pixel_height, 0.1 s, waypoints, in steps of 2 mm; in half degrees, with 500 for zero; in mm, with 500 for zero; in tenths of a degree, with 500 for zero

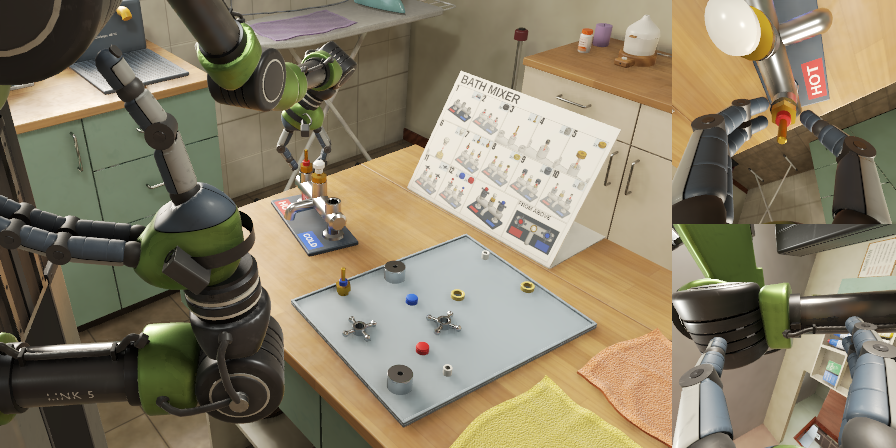R -192 202 422, -72 -69 -5, -69 72 -6, 126, tips 0 -75 146, 12 74 147, -12 74 147. L -68 695 1370, 4 100 1, -100 4 -2, 34, tips 0 27 145, 12 -25 147, -12 -25 146. Base. Camera 1666, 0 53 85, 100 0 0

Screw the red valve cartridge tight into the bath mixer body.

R053147732500500500500i500500500m500500500 L305162486498402500501t500500500i500501500m500500500 B500500500
